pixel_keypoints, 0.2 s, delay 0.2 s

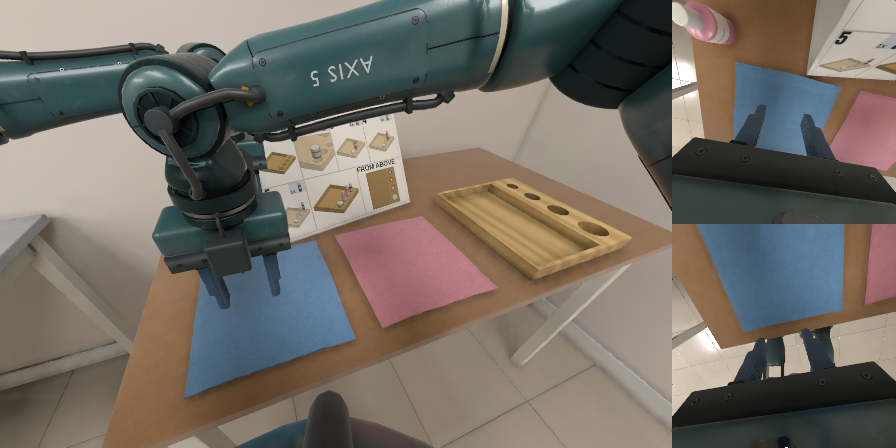R -107 82 300, -1 79 61, 95 -18 26, 49. L -172 -35 446, 0 79 61, 95 -19 26, 50. Base. Camera 404, 0 -79 -61

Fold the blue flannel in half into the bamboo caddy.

R394499550 L393391532 B500500500
